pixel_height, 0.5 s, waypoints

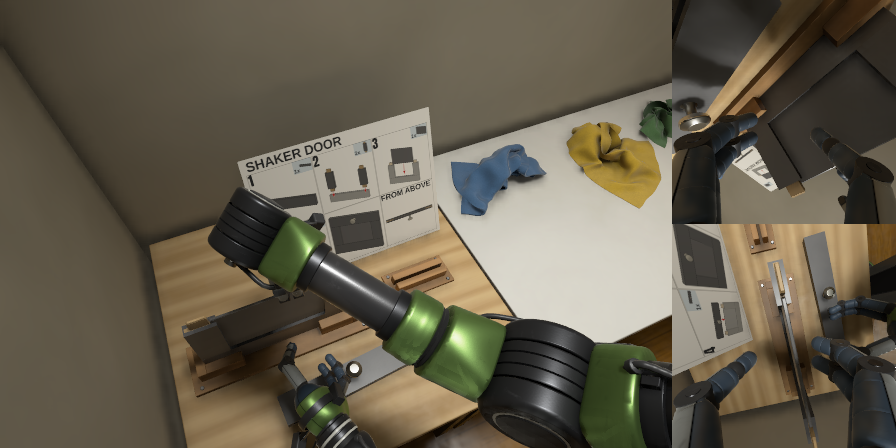R -77 622 344, 16 99 0, 26 -4 -96, 60, tips 0 -39 146, 12 38 146, -12 38 147. L -39 743 238, -22 51 83, -78 -60 16, 57, tips 0 38 146, 12 -37 146, -12 -37 147. Camera 858, 1 82 58, 100 -1 0

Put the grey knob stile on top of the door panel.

R375219273525531560501t500500500i500500500m500500500 L336357109445518495501t500500500i500500500m500500500
